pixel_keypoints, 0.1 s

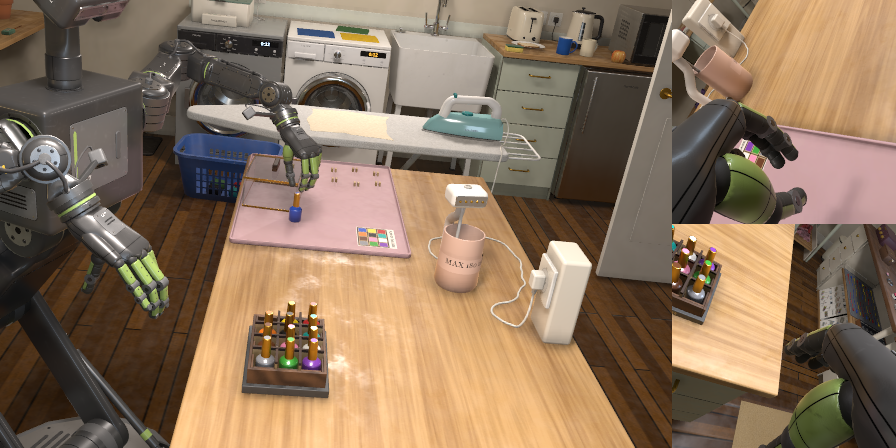R -309 103 1071, -10 91 41, 97 19 -18, 96, tips 15 -12 123, 21 106 124, 4 106 125, -13 107 122, -28 104 102. L -92 -98 1776, -5 93 37, -72 -29 63, 25, tips 15 -27 125, 23 -67 126, 7 -67 125, -10 -40 66, -21 -39 59. Base. Camera 1626, 11 -91 -41

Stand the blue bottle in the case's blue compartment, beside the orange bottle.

R288494500253593500325617500t500500500 L464364526457430524468436527t500500500i500500500m500500500r500500500l500500499 B500500500
